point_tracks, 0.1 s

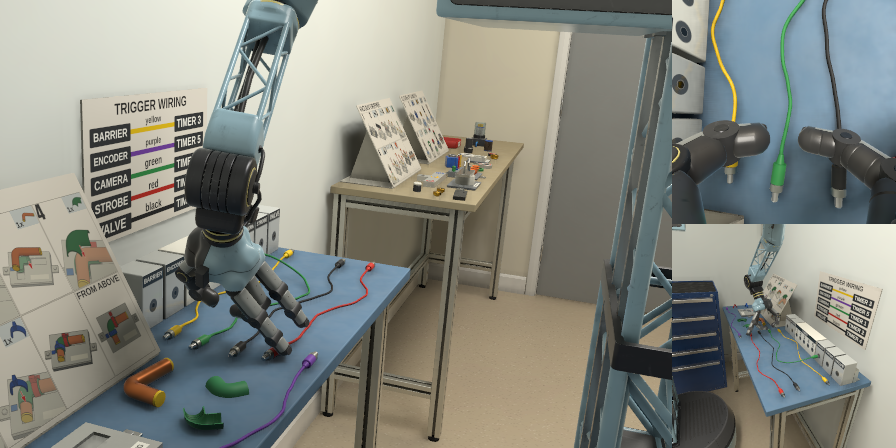R -181 136 1182, -10 70 71, 90 37 -24, 22, tips 0 -24 158, 30 125 157, 0 22 160, -30 125 156. Camera 1350, 6 -97 -25
0: (222.3, 257.6, 1.096)
1: (212.2, 301.4, 1.187)
2: (234.6, 311.7, 1.177)
3: (0.000, -0.024, 0.158)
4: (0.030, 0.125, 0.157)
5: (0.000, 0.022, 0.160)
6: (-0.030, 0.125, 0.156)

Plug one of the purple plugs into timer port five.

0: (224.5, 252.1, 1.088)
1: (214.9, 297.1, 1.179)
2: (237.5, 307.1, 1.168)
4: (0.030, 0.125, 0.156)
6: (-0.030, 0.125, 0.157)
